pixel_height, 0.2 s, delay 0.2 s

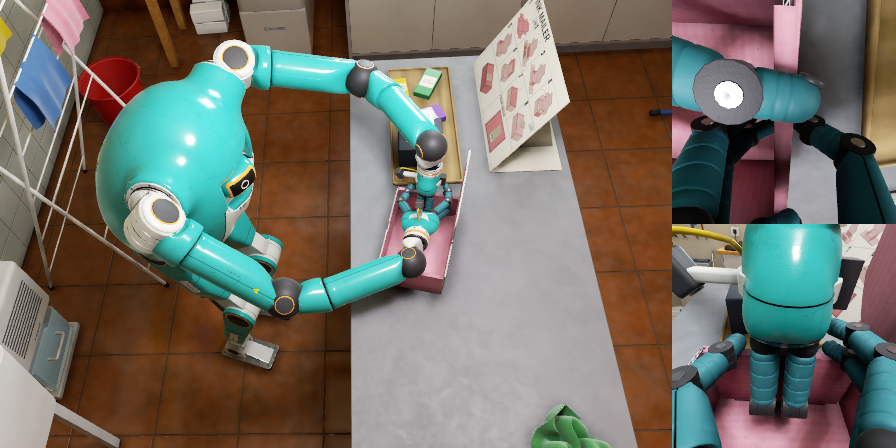R 136 1292 927, 25 14 96, 96 -12 -23, 71, tips 0 -44 145, 12 44 147, -12 44 147. L 136 1355 930, 0 100 1, 28 0 96, 7, tips 0 11 144, 12 -14 147, -12 -13 146. Base. Camera 1386, -6 84 54, 100 7 0

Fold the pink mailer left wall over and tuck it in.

R427192084498500500502t500498500i500500500m500500500 L426203029500500500496t500498499i500502499m500501500 B500500500
